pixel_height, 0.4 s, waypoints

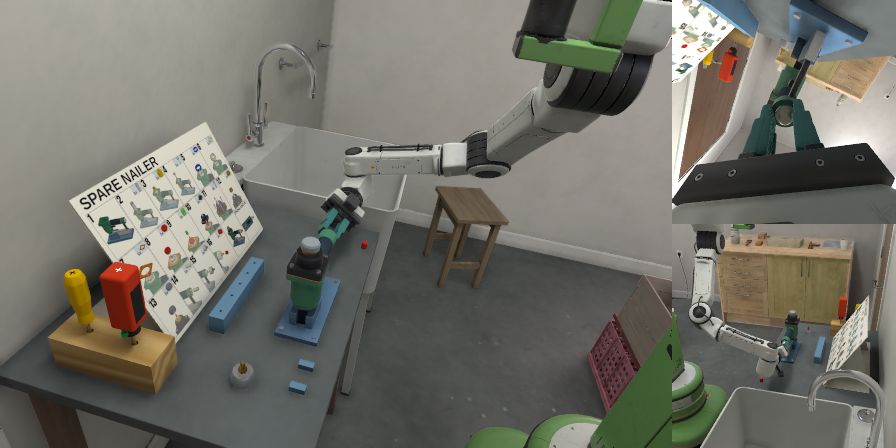R 46 539 838, -33 14 -93, 80 56 -20, 25. Base. Camera 657, 6 52 85, 99 -11 0

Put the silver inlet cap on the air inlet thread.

R332222130507500498528 B500500500
